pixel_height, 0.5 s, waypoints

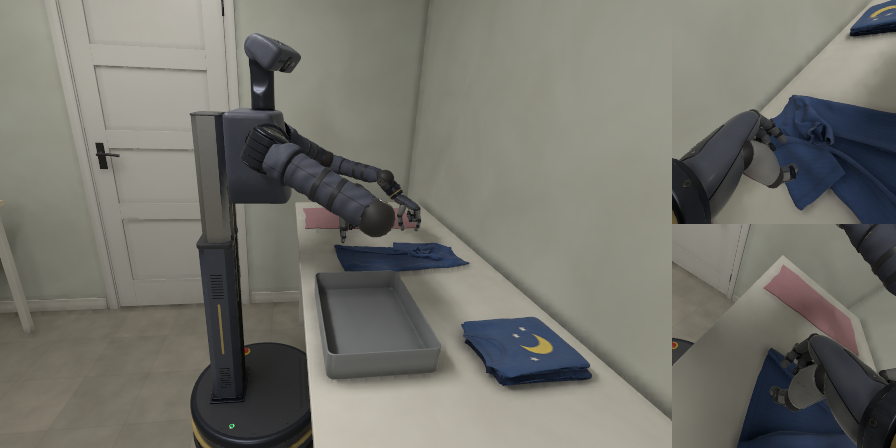R 44 501 1219, -5 100 0, -6 0 100, 20, tips 15 23 124, 15 72 125, 6 44 74, -10 40 66, -21 39 60. L 315 497 1328, 4 98 -20, -95 10 31, 22, tips 15 -21 124, 15 -73 125, 7 -44 74, -10 -40 66, -22 -39 59. Base. Camera 592, 1 35 94, 100 -4 0

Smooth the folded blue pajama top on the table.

R339232088500500500499t500500500i500500500m500500499r500500499l500500500 L404225092495492504499t500501500i500500499m500500500r500500500l500500499 B500500500
